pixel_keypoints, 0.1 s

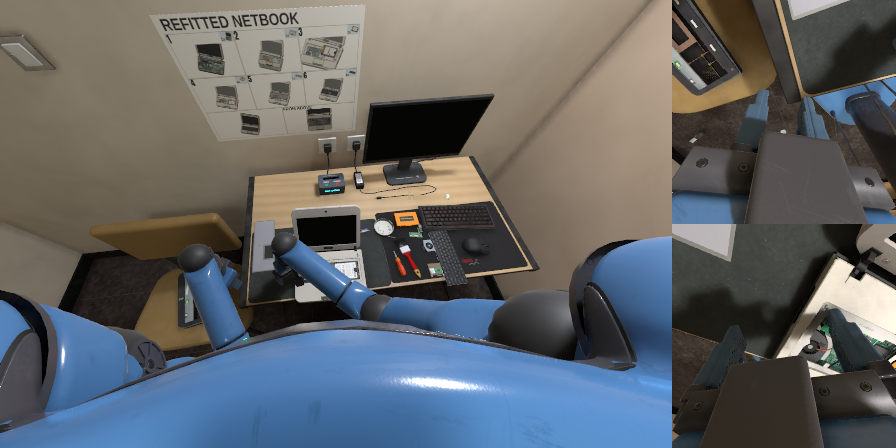R -162 181 843, -6 54 84, 77 -51 38, 92. L -348 197 761, 0 49 87, 94 31 -17, 34. Base. Head -5 60. Camera 1614, 0 -50 -87

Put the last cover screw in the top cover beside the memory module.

R452551496 B500500500
